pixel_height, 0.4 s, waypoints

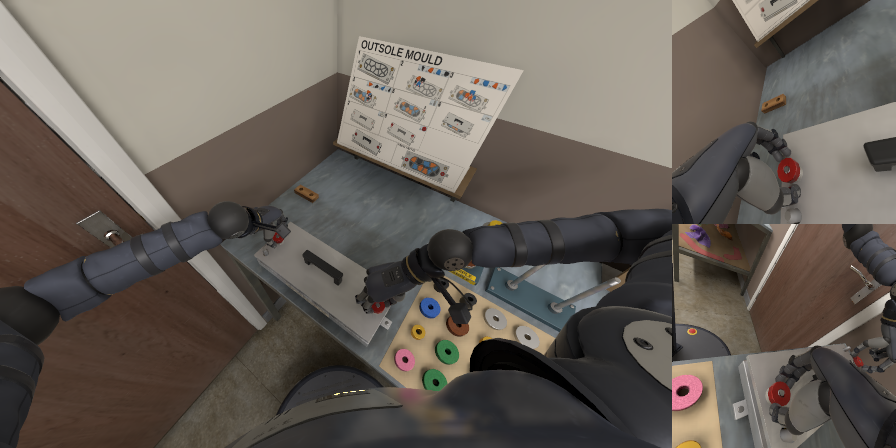R 100 549 188, 0 100 0, -99 0 -15, 26, tips 15 26 124, 24 67 125, 6 68 125, -10 42 56, -22 42 51. L -167 548 383, 0 100 0, -25 0 -97, 39, tips 15 -20 124, 24 -74 125, 6 -74 126, -10 -40 66, -22 -39 59. Base. Head -14 52. Camera 630, 0 79 61, 100 0 0

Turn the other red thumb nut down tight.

R378304082500498500486t500501500i500499500m500499500r500501500l500500500 L277235082500500500490t500495500i500505500m500506500r500500500l500500500 E500500
